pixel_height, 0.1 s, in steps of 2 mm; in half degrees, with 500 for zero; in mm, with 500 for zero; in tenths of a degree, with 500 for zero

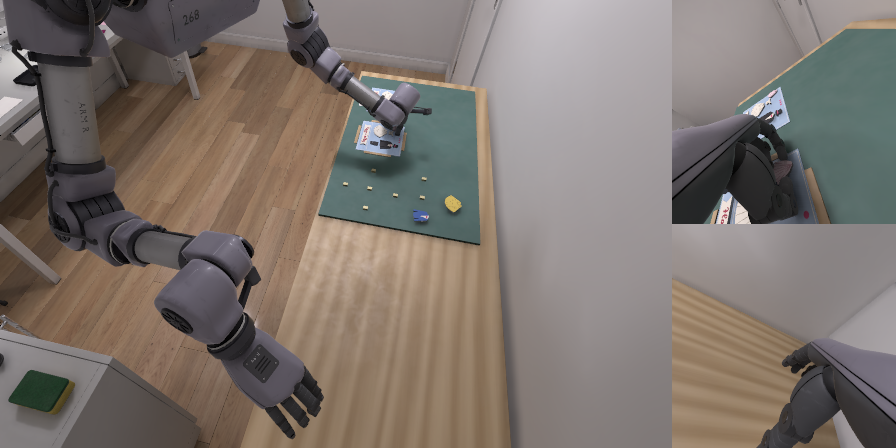R -64 614 161, 0 100 0, 84 0 -54, 96, tips 15 -12 123, 26 105 124, 5 106 125, -16 106 122, -40 102 103. L 239 824 1065, 0 100 1, -3 1 -100, 11, tips 15 -28 108, 22 -65 110, 5 -43 74, -11 -40 66, -27 -37 59. Base. Camera 1654, 2 79 61, 100 -3 0

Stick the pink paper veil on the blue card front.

R283380520t500500500 L396128417500500500498t500498500i500502500m500500500r500500500l500500500 B500500500
